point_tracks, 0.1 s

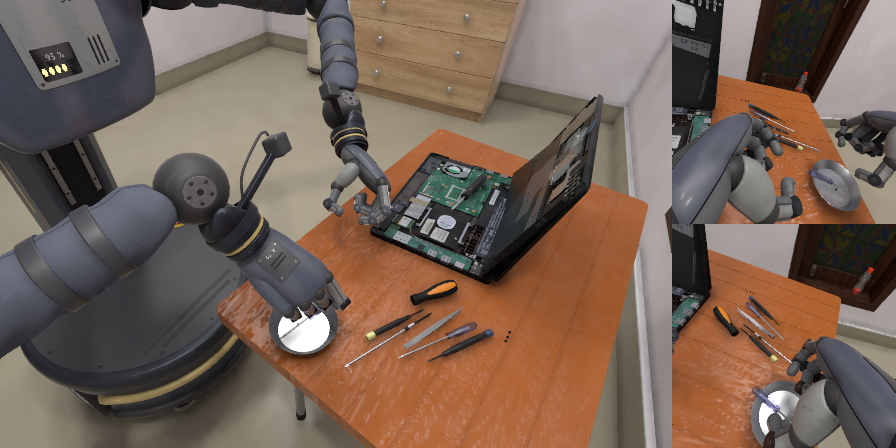R -30 89 517, 13 42 90, 78 51 -36, 31, tips 16 13 112, 16 75 108, 6 43 75, -10 40 66, -21 39 60. L 20 -2 593, -40 90 -16, -87 -33 36, 16, tips 17 -25 106, 17 -69 108, 6 -44 73, -10 -42 64, -22 -40 58. Camera 1003, 3 -74 -68
0: (293.9, 257.6, 0.410)
1: (300.1, 276.6, 0.526)
2: (327.6, 297.4, 0.508)
3: (0.016, 0.013, 0.112)
4: (0.016, 0.075, 0.108)
5: (0.006, 0.043, 0.075)
6: (-0.010, 0.040, 0.066)
7: (-0.021, 0.039, 0.060)
10: (376.2, 156.7, 0.613)
11: (337.6, 218.1, 0.600)
12: (357.3, 225.4, 0.587)
13: (0.017, -0.025, 0.106)
14: (0.017, -0.069, 0.108)
15: (0.006, -0.044, 0.073)
16: (-0.010, -0.042, 0.064)
17: (-0.022, -0.040, 0.058)

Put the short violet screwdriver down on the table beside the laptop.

0: (295.2, 255.4, 0.416)
1: (303.0, 280.3, 0.528)
2: (323.8, 296.7, 0.513)
3: (0.017, 0.023, 0.107)
4: (0.017, 0.070, 0.107)
10: (378.9, 134.2, 0.606)
11: (341.3, 198.0, 0.608)
12: (360.7, 205.0, 0.594)
14: (0.018, -0.069, 0.107)
15: (0.006, -0.043, 0.074)
16: (-0.010, -0.041, 0.065)
17: (-0.022, -0.040, 0.059)
